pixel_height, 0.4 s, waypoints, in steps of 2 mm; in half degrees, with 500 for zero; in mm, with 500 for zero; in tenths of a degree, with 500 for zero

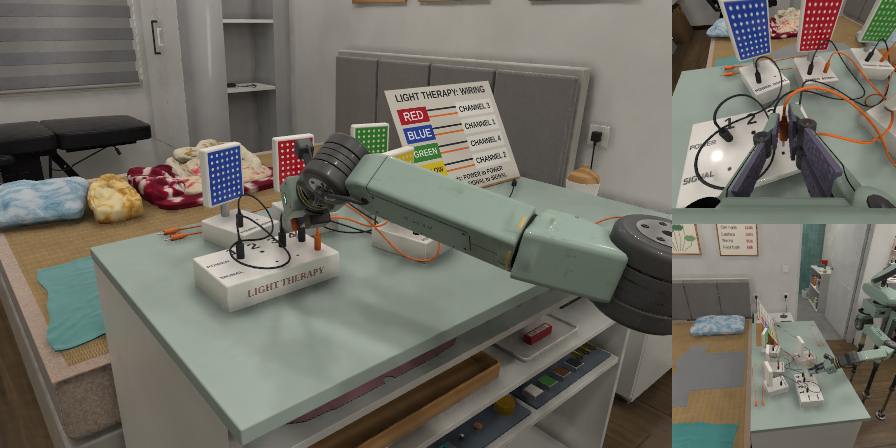R -68 307 843, -29 53 79, 93 -2 36, 11. Base. Camera 1272, 0 36 93, 100 -1 0

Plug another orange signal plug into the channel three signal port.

R294221475500500500489 B500500500
